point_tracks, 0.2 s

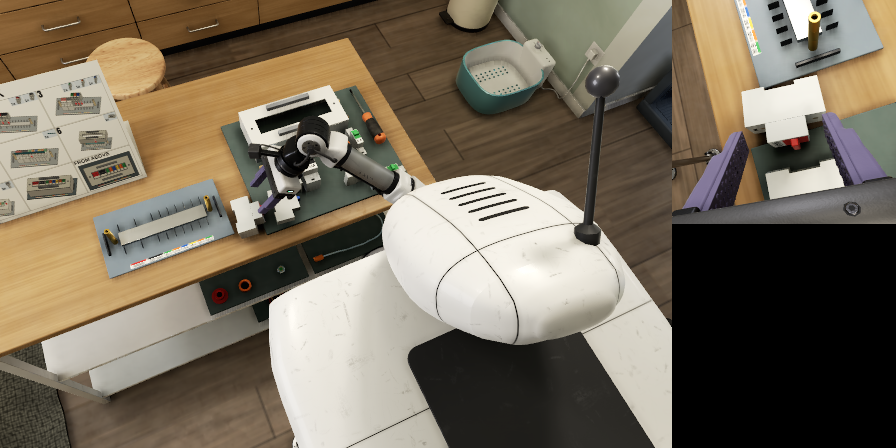R -176 -65 1149, -58 50 64, -31 -86 39, 62. Base. Camera 1118, 8 -44 -89
0: (285.7, 165.0, 1.072)
1: (263.5, 210.0, 1.133)
2: (254.6, 180.1, 1.165)
base: (0.000, 0.000, 0.000)

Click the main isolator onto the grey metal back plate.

0: (289.7, 170.7, 1.094)
1: (268.0, 214.4, 1.156)
2: (259.3, 185.0, 1.188)
